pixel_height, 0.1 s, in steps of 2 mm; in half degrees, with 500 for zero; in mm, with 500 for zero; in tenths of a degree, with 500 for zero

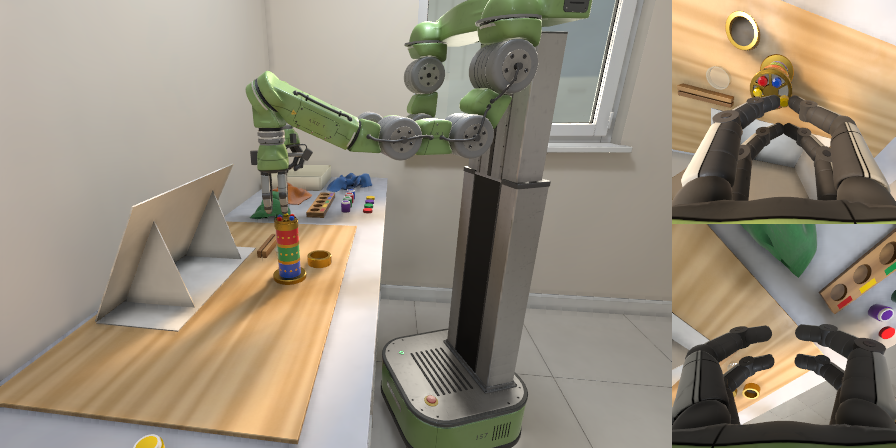R -174 260 1265, 0 100 0, 75 0 66, 22, tips 18 -19 130, 18 19 130, -18 19 130, -18 -19 131. L -146 254 821, 0 100 0, 11 0 -99, 7, tips 19 11 146, 18 -12 146, -18 -6 146, -18 6 146. Base. Camera 1260, -1 34 94, 100 2 0

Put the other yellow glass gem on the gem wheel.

R287171500t500500500i500500500m500500500r500500500 L276206503500500500493t500495498i500509497m500506497r500494497 B500500500
